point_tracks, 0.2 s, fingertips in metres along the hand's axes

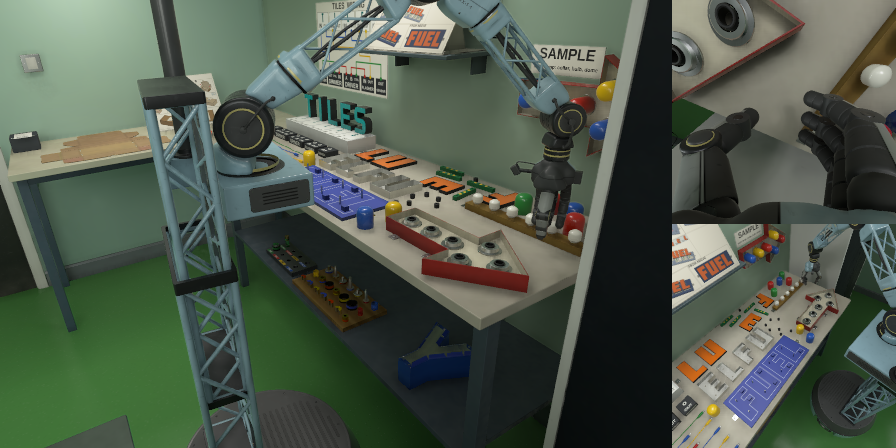R 550 -1 1227, 4 91 42, 54 -37 76, 58, tips 0 -47 176, 30 34 178, 0 34 178, -30 34 178. Camera 630, -4 -91 -42
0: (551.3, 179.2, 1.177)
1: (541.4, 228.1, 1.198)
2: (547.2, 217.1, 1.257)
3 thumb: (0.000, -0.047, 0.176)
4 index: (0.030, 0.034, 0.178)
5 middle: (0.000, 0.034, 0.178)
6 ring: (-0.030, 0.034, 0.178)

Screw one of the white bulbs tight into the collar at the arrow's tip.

0: (559.6, 177.7, 1.182)
1: (547.2, 224.7, 1.212)
2: (557.2, 217.0, 1.253)
3 thumb: (0.000, -0.035, 0.176)
4 index: (0.030, 0.032, 0.178)
5 middle: (0.000, 0.032, 0.178)
6 ring: (-0.030, 0.031, 0.178)
